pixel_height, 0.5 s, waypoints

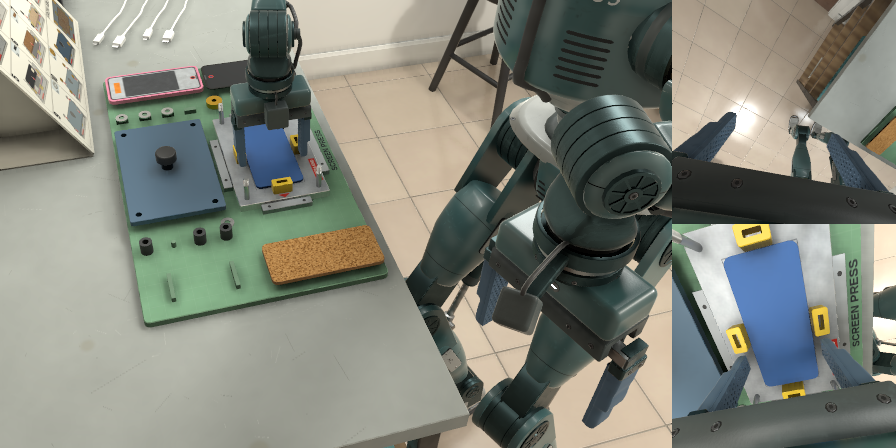R -71 794 972, 0 100 0, 96 0 30, 86. L 183 523 389, 0 100 0, -58 0 81, 110. Base. Camera 842, 2 70 72, 100 -3 0

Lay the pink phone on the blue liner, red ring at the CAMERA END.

R230104096500547501500 L540355319500500500500 B500500500
